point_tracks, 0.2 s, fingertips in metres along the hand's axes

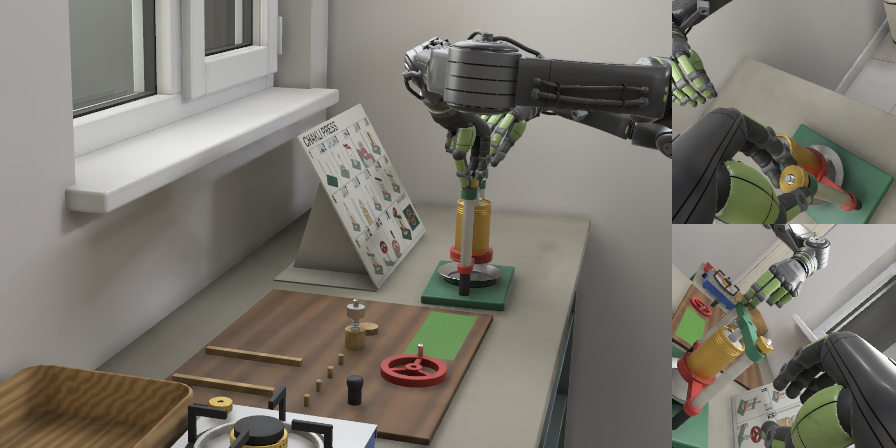R 295 -131 2035, -46 87 -20, -35 -38 -86, 30, tips 15 25 124, 21 69 125, 4 70 125, -12 70 122, -28 72 109. L 217 -73 1774, -3 96 26, -64 18 -75, 14, tips 24 -30 123, 22 -64 126, 5 -54 123, -10 -43 56, -22 -42 51. Base. Camera 588, 2 -97 -25
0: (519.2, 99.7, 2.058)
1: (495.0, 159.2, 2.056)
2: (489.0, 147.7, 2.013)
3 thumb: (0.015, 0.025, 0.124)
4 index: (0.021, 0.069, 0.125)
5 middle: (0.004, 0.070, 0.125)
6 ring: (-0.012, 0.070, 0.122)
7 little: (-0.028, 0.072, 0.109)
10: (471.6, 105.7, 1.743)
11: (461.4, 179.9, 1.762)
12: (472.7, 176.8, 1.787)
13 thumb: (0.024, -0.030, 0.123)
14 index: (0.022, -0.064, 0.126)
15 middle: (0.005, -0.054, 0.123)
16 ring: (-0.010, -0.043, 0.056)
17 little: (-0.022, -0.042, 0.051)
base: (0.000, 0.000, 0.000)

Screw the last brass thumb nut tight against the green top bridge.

0: (519.4, 99.7, 2.058)
1: (495.1, 159.3, 2.056)
2: (489.1, 147.7, 2.013)
4 index: (0.021, 0.070, 0.125)
10: (473.2, 105.2, 1.743)
11: (465.1, 178.8, 1.767)
12: (472.3, 177.1, 1.781)
13 thumb: (0.012, -0.065, 0.106)
14 index: (0.020, -0.037, 0.114)
15 middle: (0.006, -0.045, 0.118)
16 ring: (-0.010, -0.044, 0.055)
17 little: (-0.021, -0.042, 0.051)
